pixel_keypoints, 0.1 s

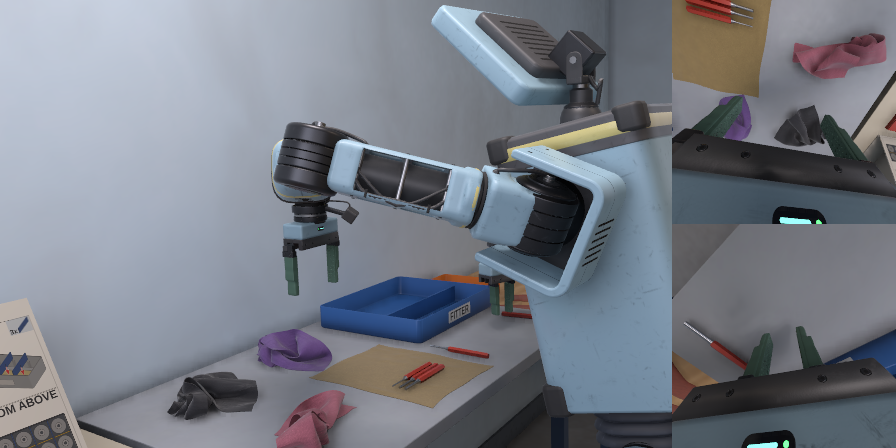R 416 211 1798, 5 99 14, -86 11 -50, 34. L -43 113 1387, 5 99 14, -61 14 -78, 110. Base. Camera 534, -5 -99 -14

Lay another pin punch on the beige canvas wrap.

R670550517678617518664622515 L474494500455596500497576500 B500500500
